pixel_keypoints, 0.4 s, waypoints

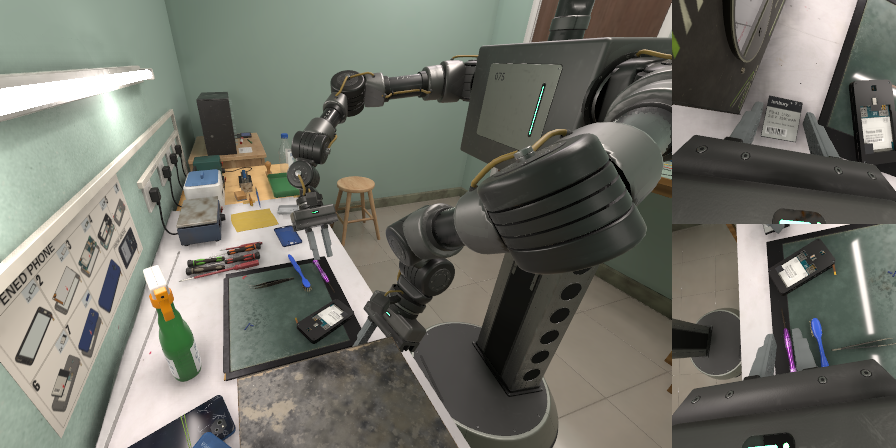R -34 77 782, 24 97 -8, -91 20 -35, 24. L 60 258 578, -48 86 18, -45 -42 79, 57. Camera 521, 0 -88 -48

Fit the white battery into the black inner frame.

R475475498494539499478545499 L563626501520680501541726501
